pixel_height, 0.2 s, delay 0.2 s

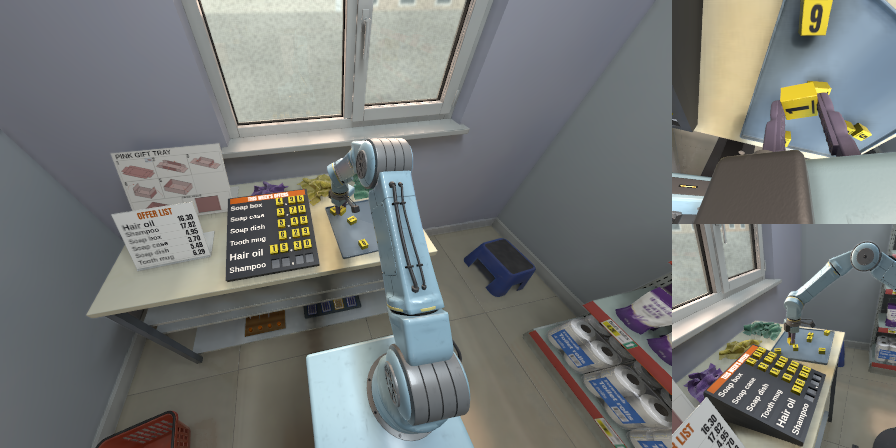R 12 637 679, -2 100 8, 61 -5 79, 32. Camera 731, 0 73 69, 100 0 0

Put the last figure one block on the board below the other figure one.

R329214097502536504469
